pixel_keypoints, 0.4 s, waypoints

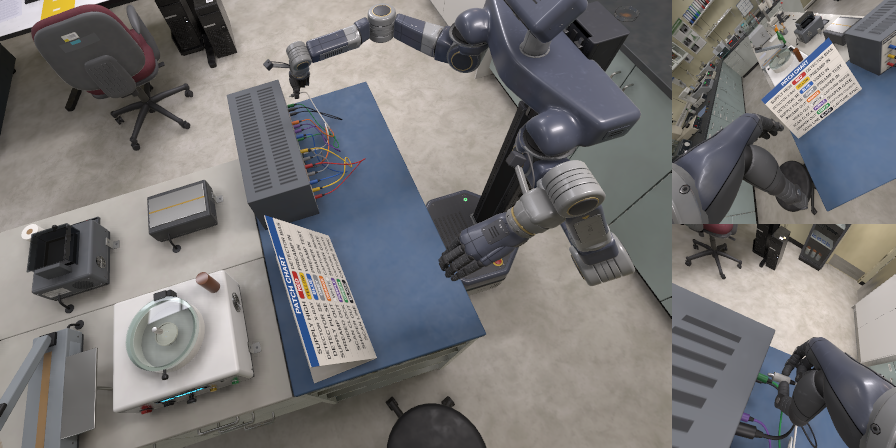R -151 -485 1414, -2 65 76, -13 -76 64, 1, tips 16 34 106, 19 55 108, 7 45 63, -10 43 55, -22 42 51. L 277 60 762, 13 45 88, 96 -29 1, 96, tips 15 12 123, 21 -106 124, 4 -106 125, -13 -107 122, -28 -104 102. Base. Camera 1994, -12 -45 -88

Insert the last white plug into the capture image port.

R456264500459311502458308497t501509496i502491495m500500500r500500500l501499500 L647503500 B500500500
